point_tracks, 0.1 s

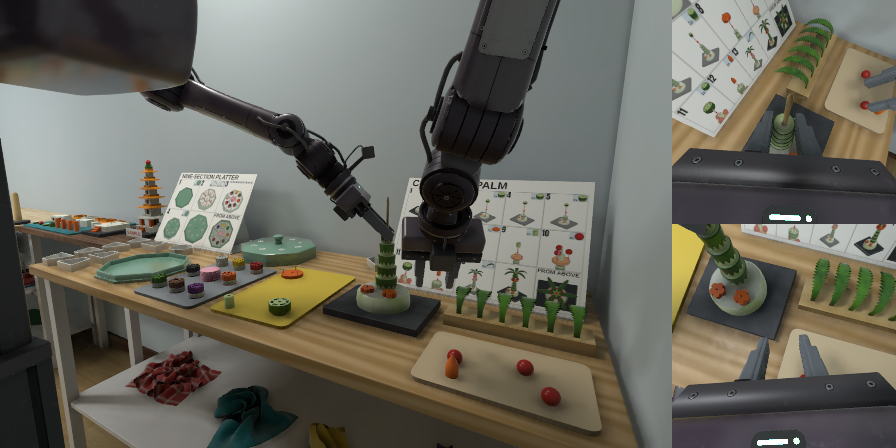R 161 90 586, 10 71 70, 99 3 -16, 36. L 105 17 739, 70 71 4, -13 18 -97, 25. Base. Camera 1095, 0 -98 -18
0: (441.6, 226.8, 0.502)
1: (415.8, 277.0, 0.591)
2: (451.2, 278.9, 0.581)
10: (345.2, 189.8, 0.734)
11: (386.1, 233.5, 0.717)
12: (386.0, 229.0, 0.761)
base: (0.000, 0.000, 0.000)

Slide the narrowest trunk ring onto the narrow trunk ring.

0: (441.5, 226.8, 0.502)
1: (415.8, 277.0, 0.591)
2: (451.1, 278.8, 0.582)
10: (344.9, 189.8, 0.735)
11: (385.9, 234.2, 0.709)
12: (385.7, 228.3, 0.769)
